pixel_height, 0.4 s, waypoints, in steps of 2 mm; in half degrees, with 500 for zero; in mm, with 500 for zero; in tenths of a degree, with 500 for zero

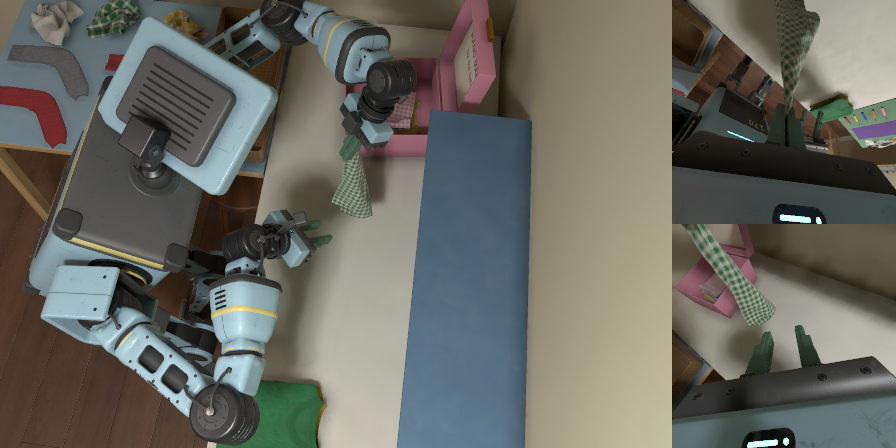R -44 1339 636, 64 64 43, 57 -2 -82, 31. L 13 1244 772, -39 90 -21, 48 0 -88, 2. Base. Camera 2399, -1 90 44, 100 1 0

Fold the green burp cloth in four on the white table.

R317230515508504489500 L351155577499470499498 B500500500
